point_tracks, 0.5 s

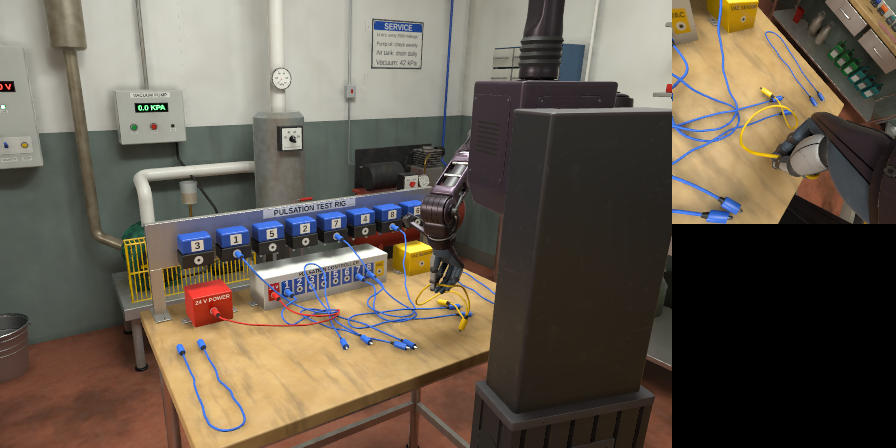R 234 148 1148, -30 95 11, 74 16 66, 0, tips 12 35 105, 18 41 105, 4 38 105, -11 38 102, -23 40 92. Base. Camera 1414, 0 -96 -28
0: (450.2, 237.4, 1.135)
1: (431.3, 285.2, 1.142)
2: (436.4, 285.8, 1.155)
3: (0.012, 0.035, 0.105)
4: (0.018, 0.041, 0.105)
5: (0.004, 0.038, 0.105)
6: (-0.011, 0.038, 0.102)
7: (-0.023, 0.040, 0.092)
base: (0.000, 0.000, 0.000)

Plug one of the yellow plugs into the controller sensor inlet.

0: (435.3, 259.5, 1.139)
1: (417.4, 307.0, 1.149)
2: (422.8, 307.1, 1.162)
3: (0.014, 0.045, 0.102)
4: (0.017, 0.036, 0.104)
5: (0.004, 0.035, 0.104)
7: (-0.023, 0.041, 0.092)
